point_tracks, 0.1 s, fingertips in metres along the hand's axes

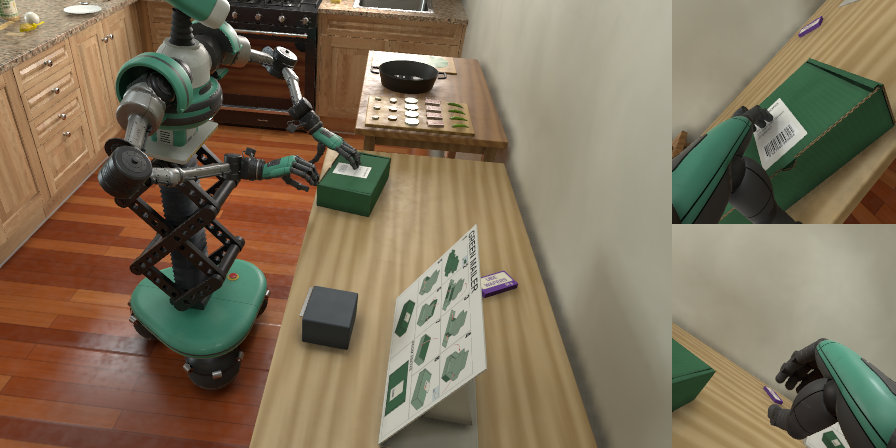R -74 -117 1515, 74 57 36, 67 -59 -45, 27, tips 14 26 124, 21 68 126, 3 67 126, -13 68 122, -28 70 109. L -9 -188 1787, 11 86 51, -89 -13 43, 96, tips 16 36 106, 21 -130 107, 4 -130 109, -13 -131 104, -30 -124 85. Base. Camera 935, 5 -82 -57
0: (276.5, 155.9, 1.472)
1: (303.9, 186.9, 1.526)
2: (314.5, 176.7, 1.505)
3 thumb: (0.014, 0.026, 0.124)
4 index: (0.021, 0.068, 0.126)
5 middle: (0.003, 0.067, 0.126)
6 ring: (-0.013, 0.068, 0.122)
7 little: (-0.028, 0.070, 0.109)
10: (328.2, 133.6, 1.726)
11: (317.3, 165.6, 1.812)
12: (348.0, 168.7, 1.762)
13 thumb: (0.016, 0.036, 0.106)
14 index: (0.021, -0.130, 0.107)
15 middle: (0.004, -0.130, 0.109)
16 ring: (-0.013, -0.131, 0.104)
17 little: (-0.030, -0.124, 0.085)
base: (0.000, 0.000, 0.000)

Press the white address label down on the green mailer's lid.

0: (276.4, 155.8, 1.472)
1: (303.7, 186.9, 1.526)
2: (314.5, 176.6, 1.505)
3 thumb: (0.014, 0.025, 0.124)
5 middle: (0.004, 0.068, 0.126)
6 ring: (-0.013, 0.067, 0.121)
10: (324.9, 133.5, 1.729)
11: (314.1, 165.5, 1.815)
12: (344.8, 168.5, 1.766)
13 thumb: (0.015, 0.036, 0.106)
15 middle: (0.004, -0.130, 0.108)
16 ring: (-0.013, -0.130, 0.105)
17 little: (-0.031, -0.125, 0.084)
